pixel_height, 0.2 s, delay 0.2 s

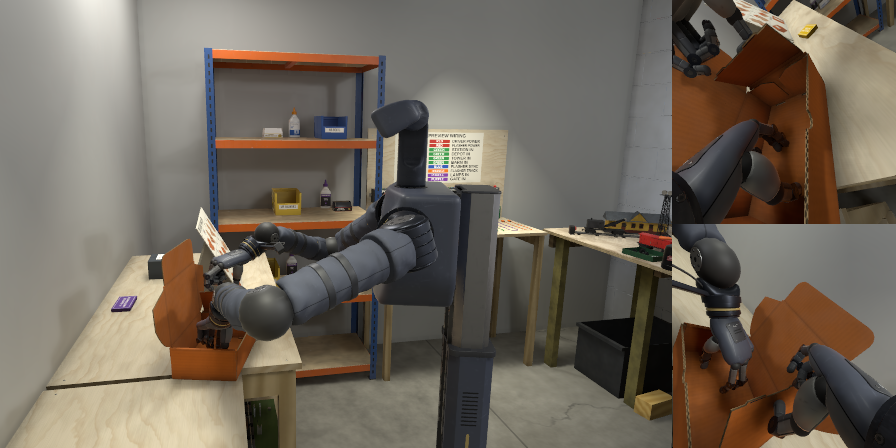R -314 461 1298, -28 93 -25, -69 -38 -62, 27, tips 16 17 106, 16 76 107, 6 43 74, -10 40 66, -21 39 59. L -294 588 1186, -9 100 -1, 45 3 -89, 56, tips 15 -11 125, 24 -82 126, 6 -82 126, -10 -40 67, -21 -39 60. Base. Camera 607, 0 20 98, 100 -1 0

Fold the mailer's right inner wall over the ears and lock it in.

R216296142500500500499t500500499i500500500m500500500r500500500l500500500 L218361002503500500485t508488499i500500500r500500500l500500500 B500500500
